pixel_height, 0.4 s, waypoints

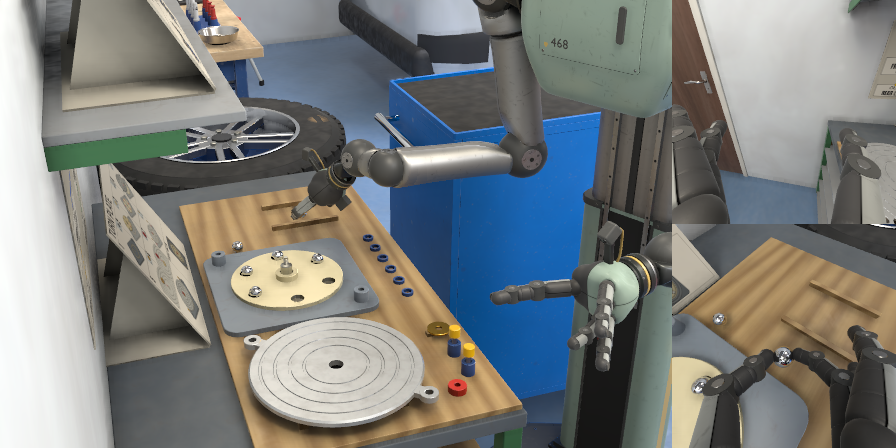R -104 826 1715, -55 70 45, 59 -6 81, 19, tips 0 -20 144, 23 78 145, 0 17 146, -23 84 143. L 238 608 924, -88 7 -47, -46 11 88, 126, tips 0 76 145, 23 -102 129, 0 -74 147, -23 -102 129. Base. Camera 916, -2 45 89, 100 4 0

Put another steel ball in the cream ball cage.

R293218098501464498485t500513495i500500500m500480492r500498501 L538317308t500500500i500500499r500500499 B500500500
